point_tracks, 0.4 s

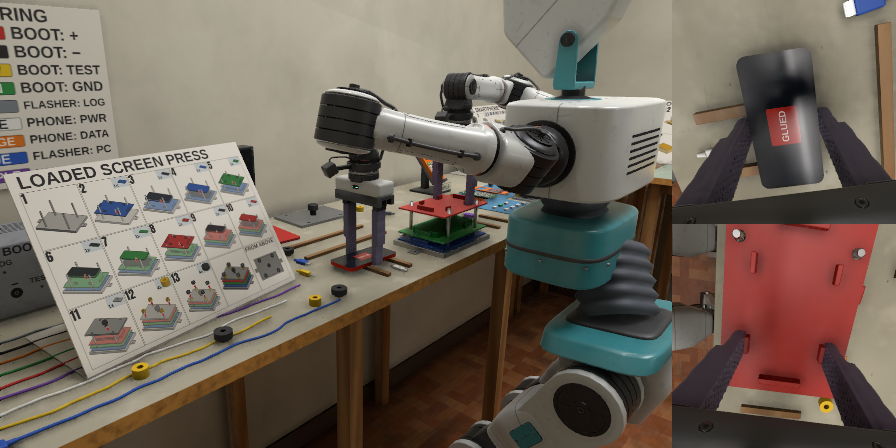R 284 -65 1216, 1 96 28, -70 -20 69, 79. L 60 65 1080, 2 96 28, -67 -20 72, 68. Base. Camera 390, -1 -96 -28
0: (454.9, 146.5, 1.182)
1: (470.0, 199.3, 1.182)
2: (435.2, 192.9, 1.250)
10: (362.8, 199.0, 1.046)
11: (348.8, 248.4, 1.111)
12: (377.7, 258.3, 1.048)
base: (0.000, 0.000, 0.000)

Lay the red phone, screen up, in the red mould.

0: (454.9, 147.7, 1.181)
1: (467.4, 200.2, 1.186)
2: (437.4, 194.5, 1.244)
10: (362.8, 199.0, 1.046)
11: (350.0, 248.8, 1.108)
12: (376.2, 257.8, 1.051)
